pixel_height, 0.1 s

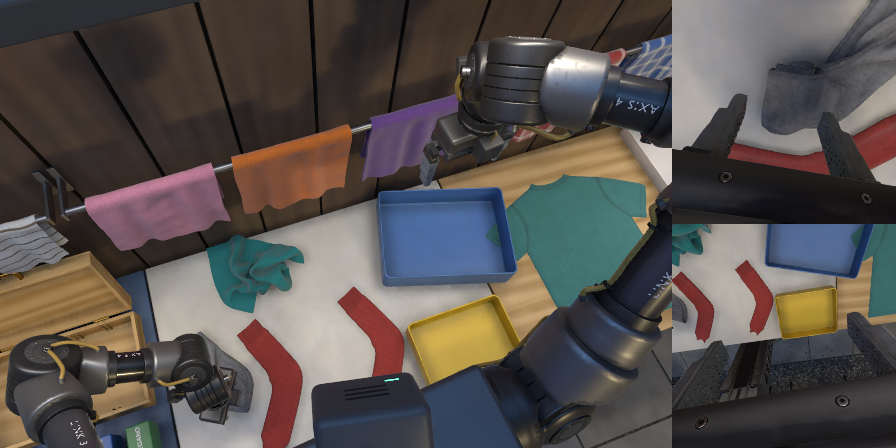R 199 677 413, 0 100 0, 92 0 39, 110. L -245 1220 112, 0 100 0, 17 0 99, 66. Camera 1284, 0 91 42, 100 0 0

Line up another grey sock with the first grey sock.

R459163607 L228397060502494500513
